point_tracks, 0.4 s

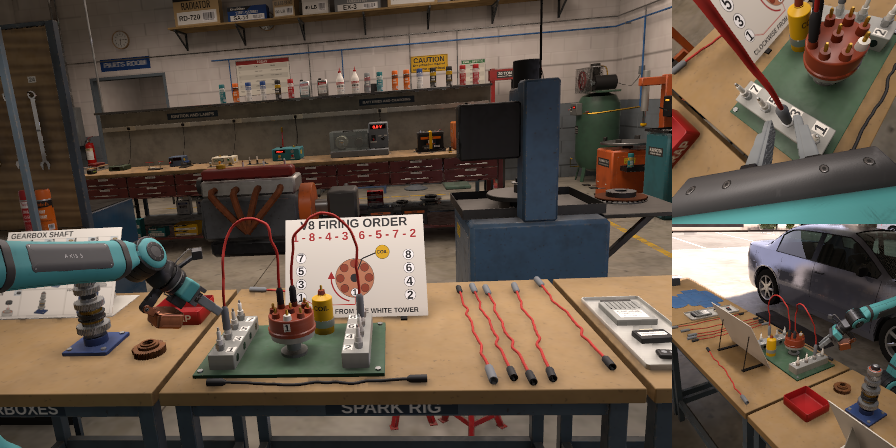R -306 210 1270, 58 58 57, 63 13 -76, 27. Base. Camera 598, -7 -97 -22
0: (175.9, 282.2, 1.201)
1: (208.1, 304.6, 1.288)
2: (216.5, 309.4, 1.252)
base: (0.000, 0.000, 0.000)

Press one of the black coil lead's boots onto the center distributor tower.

0: (169.6, 273.3, 1.174)
1: (198.5, 304.4, 1.251)
2: (205.3, 309.8, 1.212)
